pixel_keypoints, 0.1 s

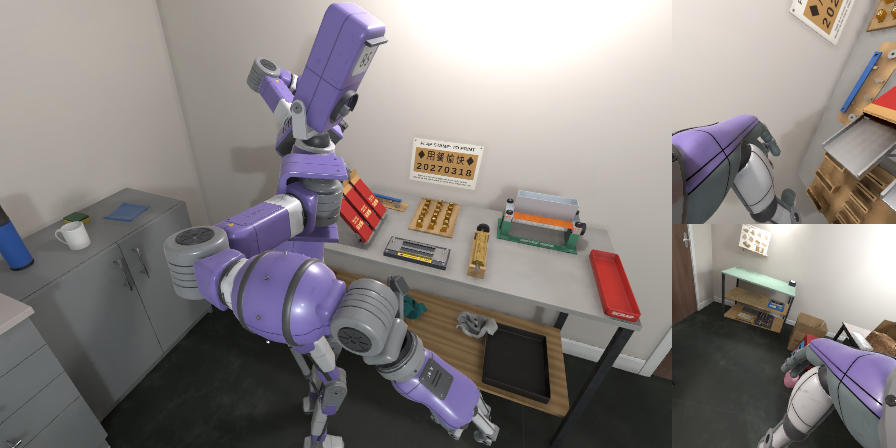R 160 269 522, 16 70 69, 82 30 -49, 88, tips 15 -5 124, 24 98 126, 6 98 125, -10 40 66. L -25 -368 1569, -47 59 65, -56 37 -74, 31, tips 15 -15 108, 15 -79 109, 6 -44 74, -10 -40 66. Base. Camera 881, -1 -84 -54

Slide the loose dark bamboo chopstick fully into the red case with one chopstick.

R613723500573743502647806498t500500500i500501500m500500500r500500500 L504340486487374486498374489t500500500i500500499m500500500r500500500 B500500500
